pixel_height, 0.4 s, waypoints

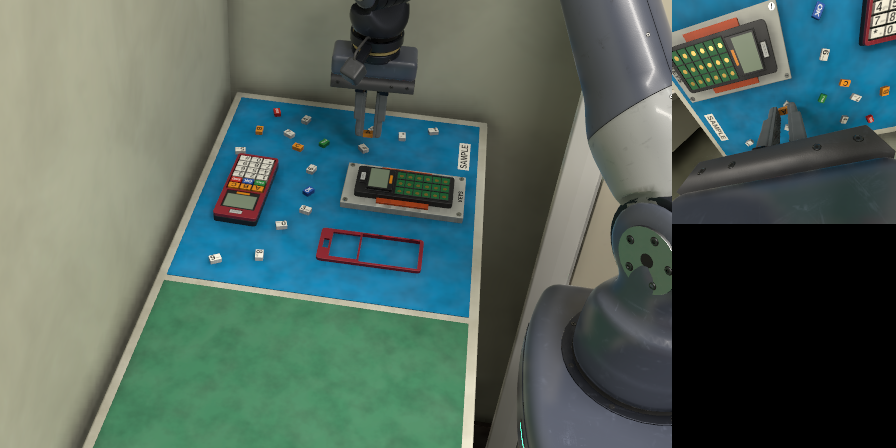R 79 722 1023, -1 100 1, -100 -1 10, 13. Base. Camera 772, 3 66 75, 100 -5 0

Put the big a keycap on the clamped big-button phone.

R384145056500412499496 B500500500
